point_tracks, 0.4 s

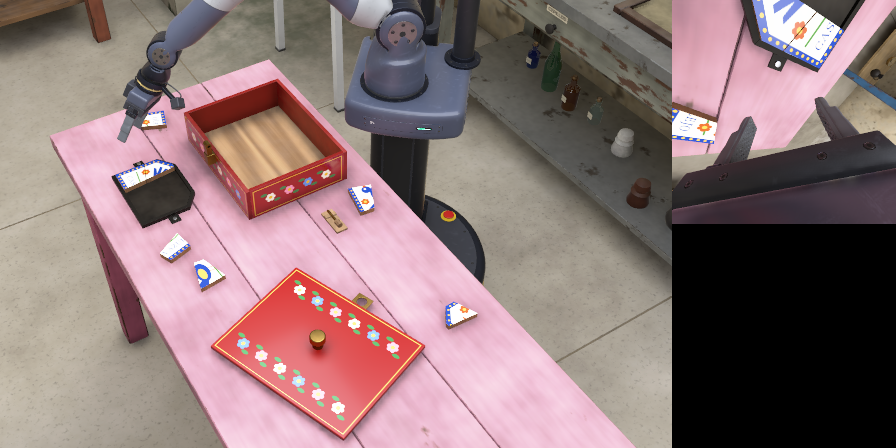R -482 -222 2006, -46 73 51, -20 47 -86, 77. Base. Camera 1363, -1 -70 -72
0: (147.5, 87.0, 1.945)
1: (138.1, 120.8, 2.047)
2: (121.2, 136.3, 1.964)
base: (0.000, 0.000, 0.000)

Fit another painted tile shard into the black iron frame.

0: (143.9, 68.5, 1.978)
1: (156.0, 106.7, 2.086)
2: (120.0, 116.8, 2.015)
